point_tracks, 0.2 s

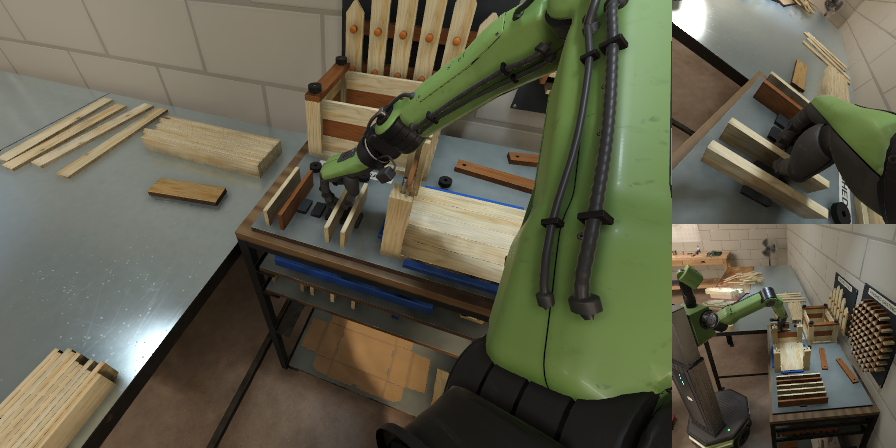R 8 -44 680, 2 66 75, -94 -25 25, 5, tips 15 36 124, 24 56 126, 6 57 125, -10 41 57. Base. Head -35 47. Camera 1363, 0 -68 -73
0: (338.1, 156.4, 0.590)
1: (344.3, 203.6, 0.677)
2: (333.3, 200.9, 0.683)
3: (0.015, 0.036, 0.124)
4: (0.024, 0.056, 0.126)
5: (0.006, 0.057, 0.125)
6: (-0.010, 0.041, 0.057)
base: (0.000, 0.000, 0.000)
head: (-0.614, 0.819)

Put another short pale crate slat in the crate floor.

0: (338.6, 154.1, 0.589)
1: (343.2, 202.0, 0.676)
2: (334.4, 199.8, 0.681)
3: (0.017, 0.048, 0.120)
4: (0.022, 0.050, 0.123)
5: (0.006, 0.051, 0.123)
6: (-0.010, 0.042, 0.056)
